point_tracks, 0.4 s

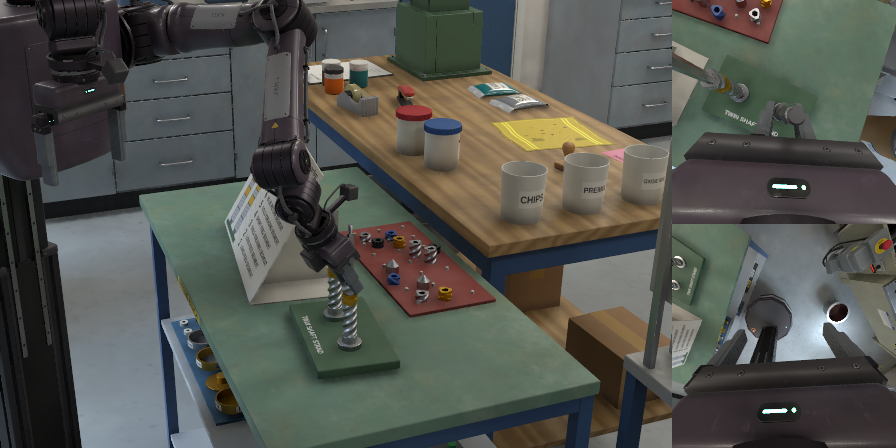R -343 -83 1330, 0 92 40, -58 33 -75, 110. L 25 102 1703, 42 68 60, 56 33 -76, 26. Base. Camera 924, 0 -92 -40
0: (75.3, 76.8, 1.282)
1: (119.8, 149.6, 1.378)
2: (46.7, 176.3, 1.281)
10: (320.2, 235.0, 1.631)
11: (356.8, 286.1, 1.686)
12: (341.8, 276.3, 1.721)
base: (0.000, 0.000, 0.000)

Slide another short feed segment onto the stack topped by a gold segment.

0: (75.0, 76.9, 1.282)
1: (119.6, 149.7, 1.378)
2: (46.4, 176.4, 1.281)
10: (319.8, 236.0, 1.632)
11: (358.9, 288.7, 1.681)
12: (339.1, 275.7, 1.728)
